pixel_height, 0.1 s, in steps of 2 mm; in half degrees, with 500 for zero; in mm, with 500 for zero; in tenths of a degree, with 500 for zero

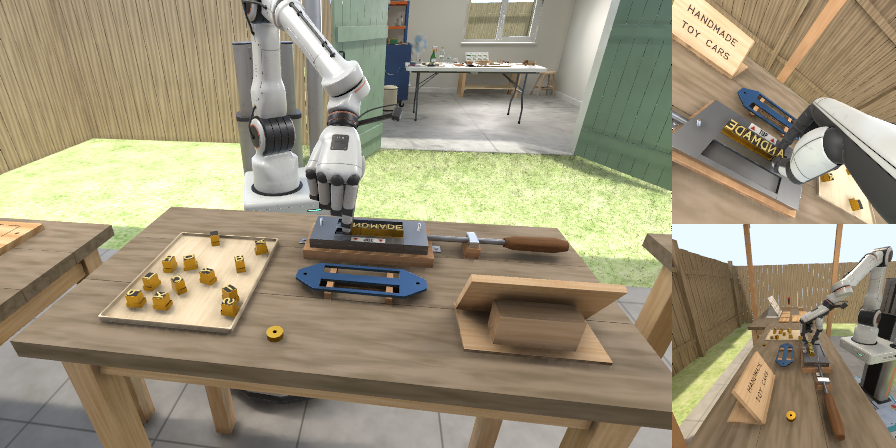R 22 373 705, 0 100 -2, -14 -2 -99, 5, tips 22 47 177, 22 84 178, 10 64 89, -14 61 80, -31 59 73. Base. Camera 1294, 0 47 88, 100 1 0

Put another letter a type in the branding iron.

R347221459496500501495t502512497i502488496m500500500r500500499l501499501 B500500500
